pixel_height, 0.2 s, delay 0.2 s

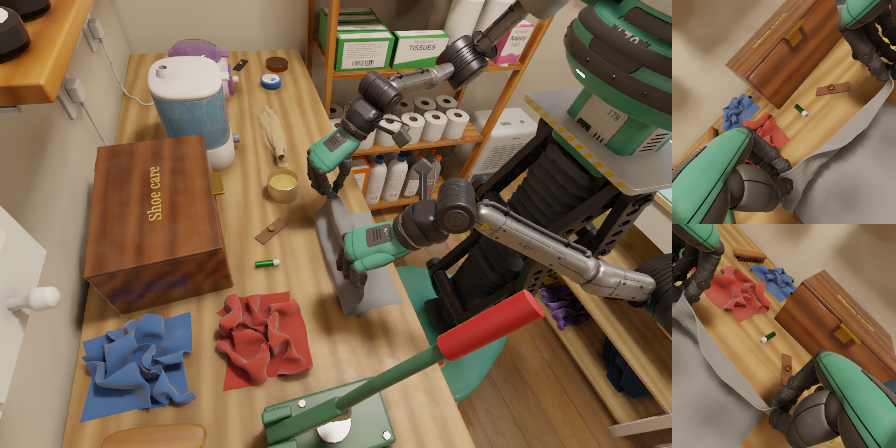R 35 516 502, 3 100 -1, -86 2 -51, 0, tips 16 35 124, 22 47 125, 8 47 125, -12 47 122, -28 49 109. L 91 516 319, 2 100 2, 100 -2 2, 0, tips 14 -47 123, 21 -56 127, 4 -53 126, -12 -47 122, -27 -49 109. Base. Camera 614, 7 78 63, 100 -10 0

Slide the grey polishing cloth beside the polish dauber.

R353198066487500529500t502525489i497485492m498492496l500501500 L382270067496500532501t503490496i499512496m501505498 B500500500
